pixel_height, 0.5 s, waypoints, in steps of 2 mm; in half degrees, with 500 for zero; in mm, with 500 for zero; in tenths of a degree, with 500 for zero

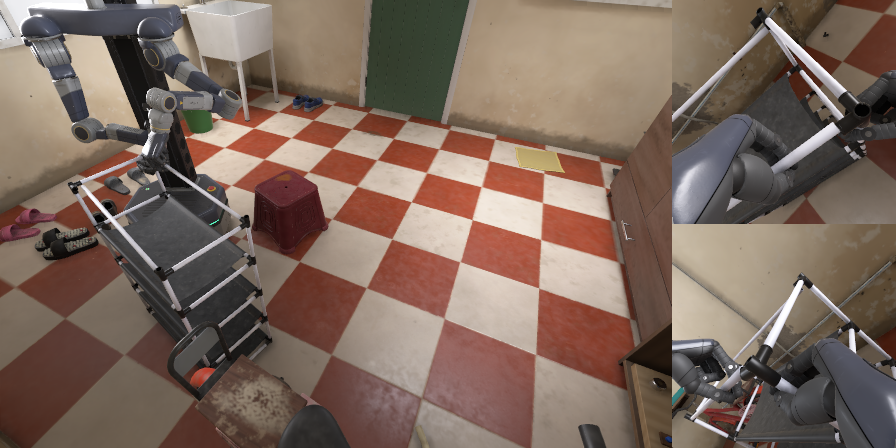R -680 699 1095, 77 2 -64, -64 1 -77, 0, tips 16 46 122, 24 50 125, 5 45 121, -10 43 56, -22 41 51. L -611 661 1038, 16 97 18, 64 -25 73, 0, tips 14 -42 123, 24 -52 125, 6 -52 124, -10 -43 55, -22 -42 51. Base. Camera 1392, 1 67 74, 100 -1 0

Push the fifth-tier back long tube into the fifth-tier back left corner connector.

R156166346500499500500t504527485i493479489m500492495r500500500l500500500 L165165366501500500518t500513501i500487500m500488501r500501504l500501503 B500500500
